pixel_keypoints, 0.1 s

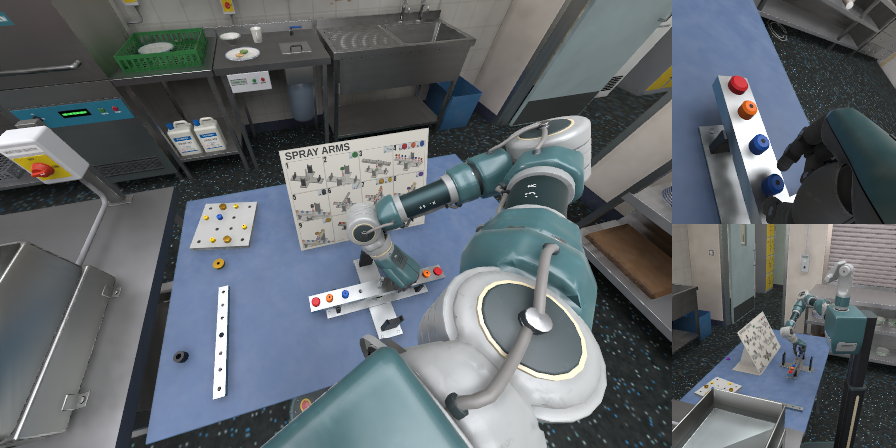R 165 146 595, 6 61 79, 86 37 -35, 14, tips 14 26 124, 16 68 125, 7 44 68, -10 42 59, -22 40 54. Base. Head -35 54. Camera 651, 0 -58 -81

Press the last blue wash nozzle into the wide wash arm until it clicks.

R570544486554573491570584486t500499500i499500500m500499506r500500504l501499505 B500500500
